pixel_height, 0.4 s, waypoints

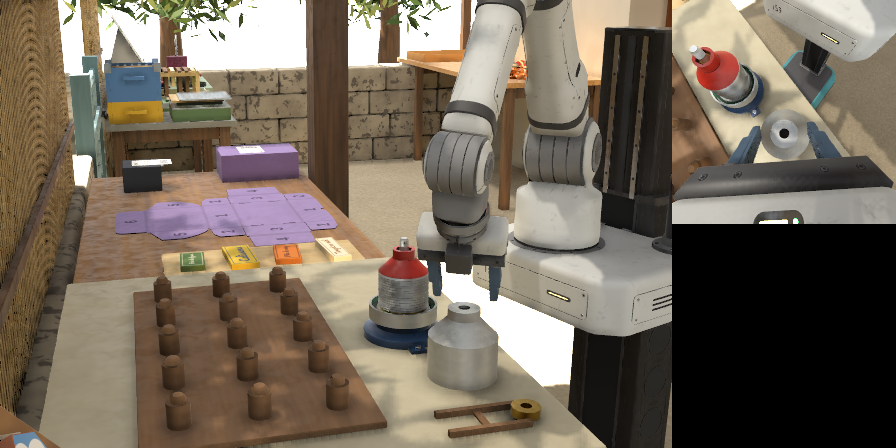R 174 391 1063, 14 87 48, 96 0 -28, 66. Camera 511, 0 27 96, 100 1 0

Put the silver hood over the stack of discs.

R462304095500500500500
